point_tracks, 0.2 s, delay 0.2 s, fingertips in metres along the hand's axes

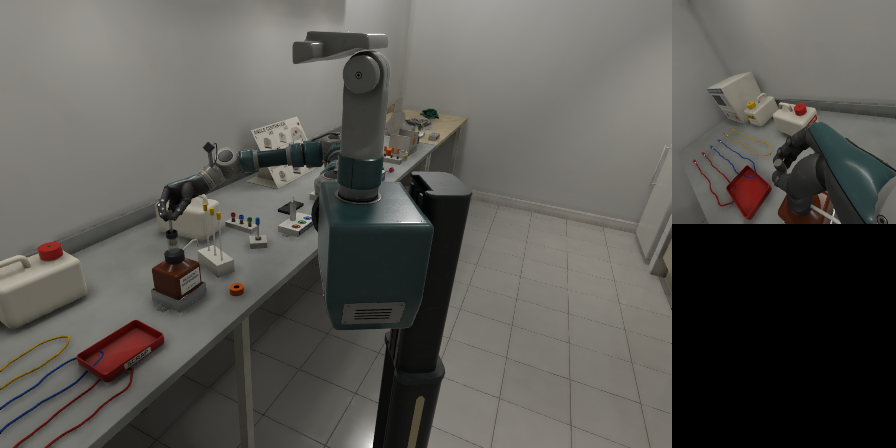R -440 -23 1106, -14 87 -48, -99 -10 10, 8, tips 16 34 124, 24 55 125, 6 58 126, -10 41 57, -22 41 52. Base. Camera 745, 5 -90 -43
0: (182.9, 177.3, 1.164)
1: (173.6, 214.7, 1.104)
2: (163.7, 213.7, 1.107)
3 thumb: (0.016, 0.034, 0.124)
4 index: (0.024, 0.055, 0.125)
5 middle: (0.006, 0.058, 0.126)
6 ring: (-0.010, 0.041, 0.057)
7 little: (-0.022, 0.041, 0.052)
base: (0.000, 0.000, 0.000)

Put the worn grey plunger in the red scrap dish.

0: (180.1, 159.5, 1.138)
1: (169.2, 196.9, 1.081)
2: (161.9, 196.2, 1.083)
3 thumb: (0.017, 0.048, 0.119)
4 index: (0.023, 0.050, 0.124)
5 middle: (0.006, 0.051, 0.122)
6 ring: (-0.010, 0.042, 0.056)
7 little: (-0.022, 0.041, 0.051)
